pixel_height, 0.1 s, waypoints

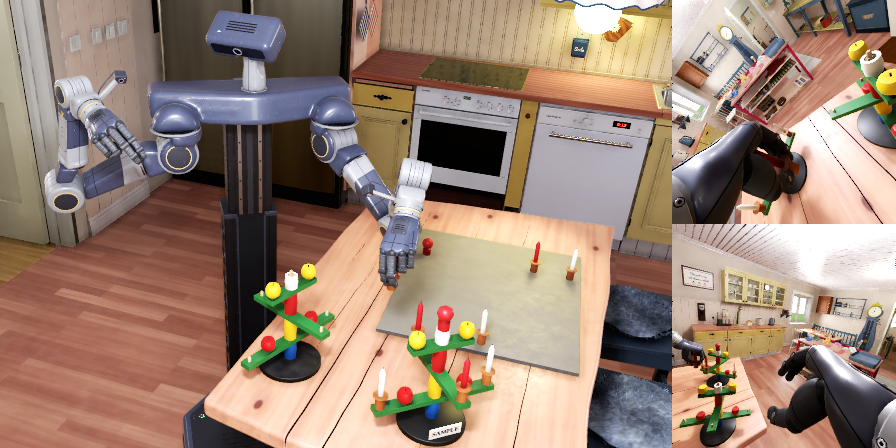R -405 591 1413, 64 74 -19, 23 -42 -88, 46, tips 15 16 125, 23 77 126, 6 78 126, -10 40 66, -21 39 59. L 158 812 1304, 6 99 -10, 38 7 92, 10, tips 14 -34 123, 23 -59 125, 5 -59 125, -10 -43 56, -22 -42 51. Base. Camera 1063, 2 46 89, 100 -4 0

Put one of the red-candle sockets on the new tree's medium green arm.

R138156472500500500501t500500500m500500500r500501499l500501499 L369282252498513501490t502475490i498514495m500512494r500500500l500500500 B500500500
